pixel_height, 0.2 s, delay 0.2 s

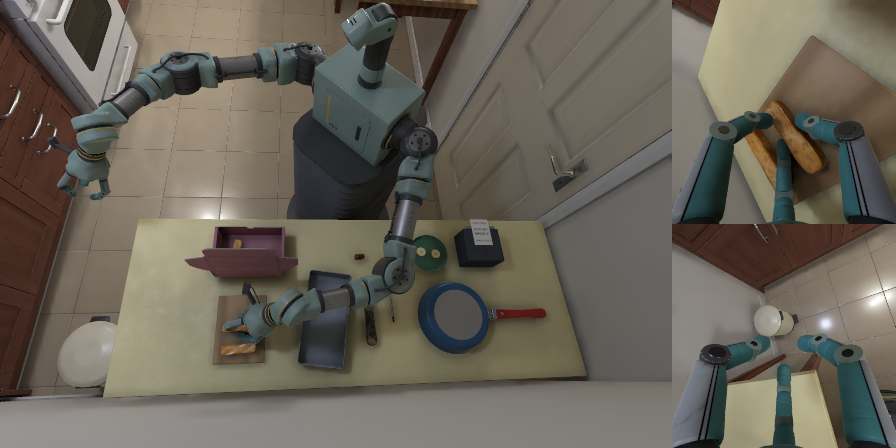R -600 911 471, -48 84 -24, 62 52 59, 37, tips 0 -27 147, 23 13 147, -23 13 147. L -171 1046 131, -66 75 -11, 22 33 92, 30, tips 0 23 147, 20 -12 147, -20 -12 147. Base. Camera 1079, 9 91 40, 99 -10 0

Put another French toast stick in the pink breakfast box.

R083189168500500500501t500500500i500500500m500500500 L236326045500500500493t500496499i497502499m503502499 B500500500
